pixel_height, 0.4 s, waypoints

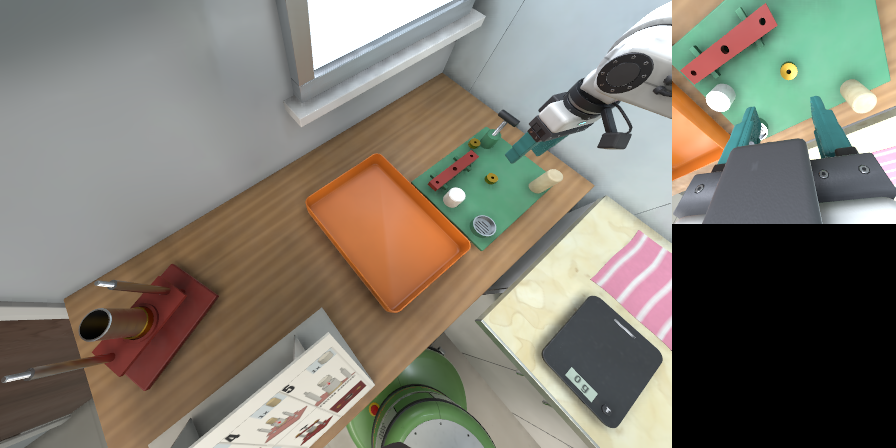R 434 417 339, -1 100 0, 95 1 30, 58. Base. Head -17 69. Camera 569, 0 93 36, 100 0 0

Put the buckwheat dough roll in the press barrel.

R576159135500499499500 B500500500 E500500
